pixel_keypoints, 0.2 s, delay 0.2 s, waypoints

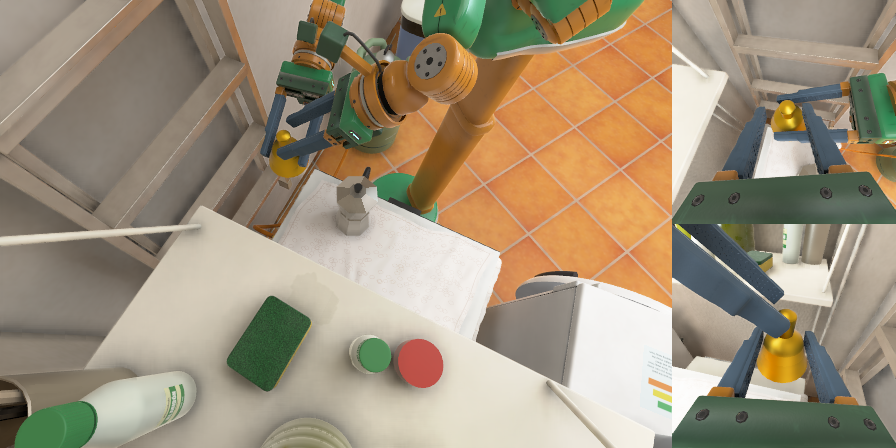R -80 -111 515, -28 96 -5, -96 -27 11, 51. L -65 -127 469, -74 9 67, 19 -92 34, 45. Camera 849, 2 -35 -94

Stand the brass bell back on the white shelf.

R470287499467401501431387498 L506337546452348538441403540
